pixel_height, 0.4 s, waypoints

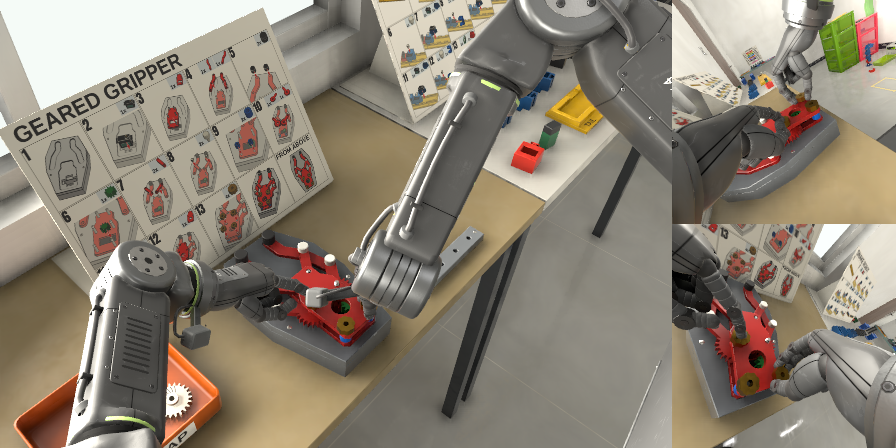R 50 626 462, 0 100 -1, -2 1 100, 13, tips 12 26 105, 20 52 105, 5 53 106, -9 35 50, -18 34 45. L -67 637 438, 35 93 -5, -69 22 -69, 0, tips 27 -65 79, 24 -94 101, 4 -33 54, -8 -31 50, -19 -31 46. Base. Camera 701, 1 72 69, 100 -1 0

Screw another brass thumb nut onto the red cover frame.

R367302075501503500499t501500500i500501500m500499500r500500503l501499503 L275323061499500502500t500500500i497511504m500500500r500500499l501500500 B500500500
